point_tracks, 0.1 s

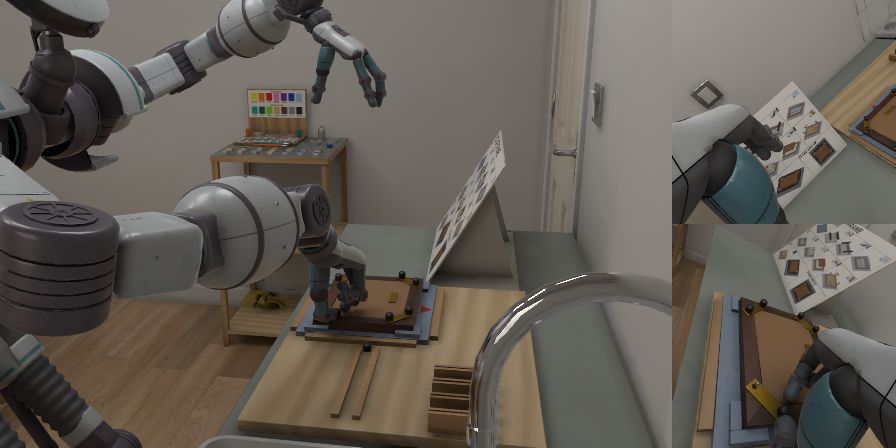R 7 161 1285, 3 95 30, 65 -25 72, 9, tips 24 38 133, 27 78 135, 9 55 85. L 20 -281 1644, 2 96 29, -90 -11 42, 119, tips 21 14 152, 30 -130 154, 6 -130 154. Base. Camera 574, -2 -96 -29
0: (337.0, 250.4, 1.249)
1: (333.7, 317.9, 1.275)
2: (344.3, 312.4, 1.295)
3: (0.024, 0.038, 0.133)
4: (0.027, 0.078, 0.135)
5: (0.009, 0.055, 0.085)
10: (343.1, 41.7, 1.609)
11: (316.3, 95.8, 1.673)
12: (372.8, 98.1, 1.614)
13: (0.021, 0.014, 0.152)
14: (0.030, -0.130, 0.154)
15: (0.006, -0.130, 0.154)
base: (0.000, 0.000, 0.000)

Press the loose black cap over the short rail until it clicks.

0: (336.9, 245.9, 1.246)
1: (333.7, 313.6, 1.273)
2: (344.2, 308.1, 1.293)
5: (0.009, 0.055, 0.092)
10: (343.1, 41.7, 1.609)
11: (316.3, 95.9, 1.673)
12: (372.7, 98.2, 1.615)
